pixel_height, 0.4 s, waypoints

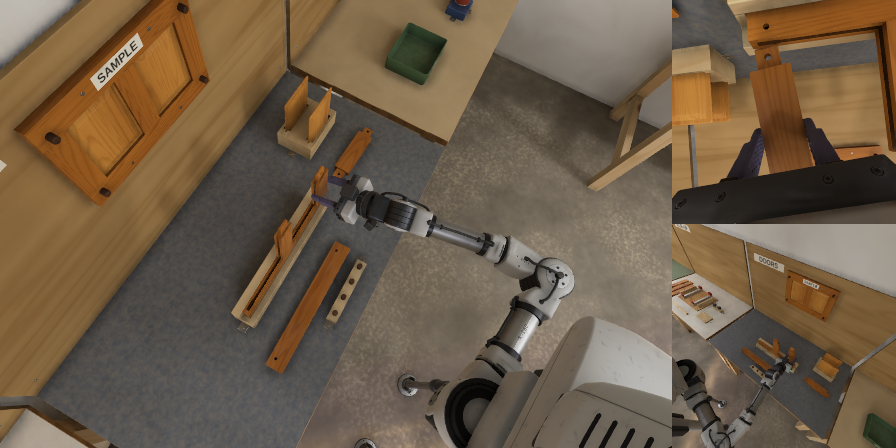R 52 939 478, -80 38 47, -46 12 -88, 50. Base. Camera 1143, 9 92 37, 100 -9 0

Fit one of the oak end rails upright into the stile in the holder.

R320187203501500500490 B500500500
